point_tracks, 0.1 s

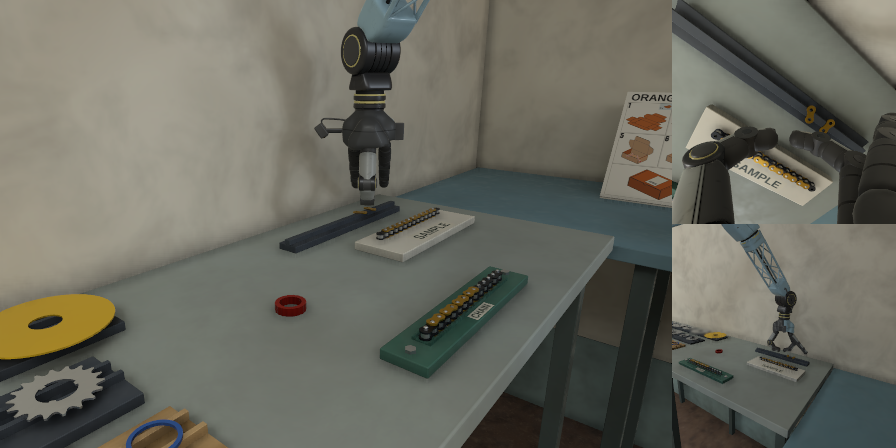R 63 -45 957, 0 96 29, 10 -29 95, 13, tips 0 -20 158, 30 123 159, 0 17 160, -30 125 157. Camera 1159, 0 -95 -30
0: (368.0, 138.5, 0.923)
1: (366.8, 202.2, 0.941)
2: (367.3, 198.1, 0.973)
3: (0.000, -0.020, 0.158)
4: (0.030, 0.123, 0.159)
5: (0.000, 0.017, 0.160)
6: (-0.030, 0.125, 0.157)

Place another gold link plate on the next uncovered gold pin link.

0: (361.6, 136.8, 0.956)
1: (359.5, 198.2, 0.977)
2: (361.9, 194.2, 1.008)
3: (0.000, -0.019, 0.158)
4: (0.030, 0.125, 0.156)
